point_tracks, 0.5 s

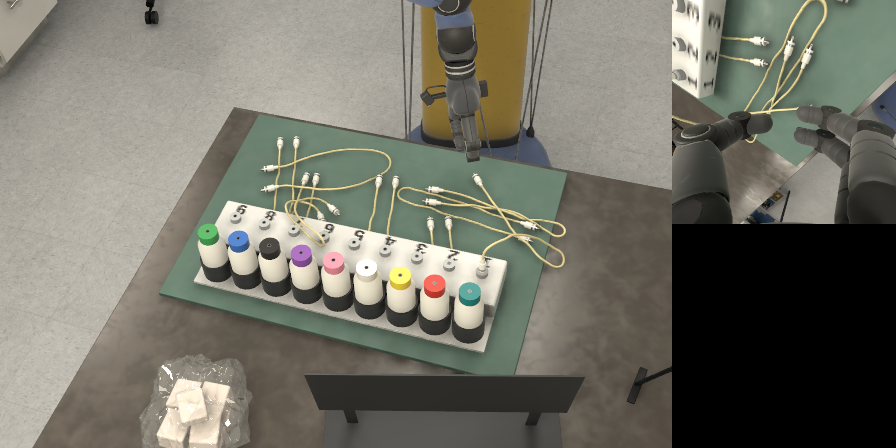R 280 -151 1951, 17 84 52, -5 -52 85, 26, tips 0 -25 159, 15 24 160, -15 24 160. Base. Camera 1548, -8 -64 -77
0: (462.7, 99.2, 1.889)
1: (470.4, 156.2, 1.931)
2: (466.6, 146.2, 1.971)
3: (0.000, -0.025, 0.159)
4: (0.015, 0.024, 0.160)
5: (-0.015, 0.024, 0.160)
base: (0.000, 0.000, 0.000)

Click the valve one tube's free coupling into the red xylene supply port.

0: (470.5, 103.7, 1.885)
1: (481.1, 153.6, 1.953)
2: (462.0, 147.1, 1.977)
3: (0.000, -0.026, 0.159)
4: (0.015, 0.023, 0.161)
